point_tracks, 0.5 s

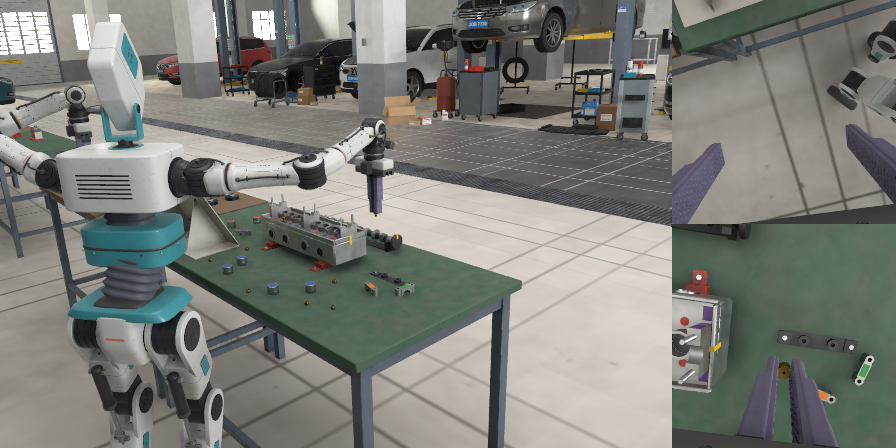R 127 -48 1908, 5 95 30, 64 20 -74, 13. L -873 -192 2094, 5 95 31, 53 24 -82, 128. Base. Camera 763, -5 -95 -30
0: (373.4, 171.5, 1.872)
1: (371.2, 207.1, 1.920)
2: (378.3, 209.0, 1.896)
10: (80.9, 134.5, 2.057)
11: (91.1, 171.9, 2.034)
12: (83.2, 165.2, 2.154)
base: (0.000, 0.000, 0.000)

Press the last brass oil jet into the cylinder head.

0: (350.7, 164.1, 1.968)
1: (350.1, 198.5, 2.012)
2: (354.2, 199.6, 1.997)
